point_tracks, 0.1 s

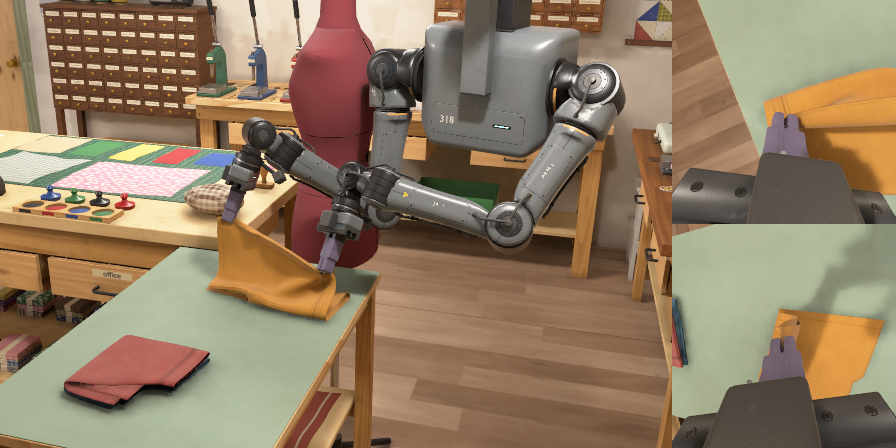R -253 -18 1854, -35 93 11, 15 -6 99, 2. L -22 94 1729, -32 93 -16, -64 -9 76, 2. Base. Camera 795, 1 -94 -35
0: (245.3, 167.8, 1.840)
1: (226.9, 215.5, 1.843)
2: (229.5, 215.0, 1.865)
10: (342.3, 214.9, 1.749)
11: (321.7, 264.8, 1.737)
12: (328.1, 266.1, 1.720)
base: (0.000, 0.000, 0.000)

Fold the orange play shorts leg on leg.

0: (248.9, 170.2, 1.859)
1: (231.5, 217.7, 1.864)
2: (234.0, 217.2, 1.883)
10: (344.8, 216.2, 1.758)
11: (324.8, 266.0, 1.748)
12: (330.6, 267.3, 1.733)
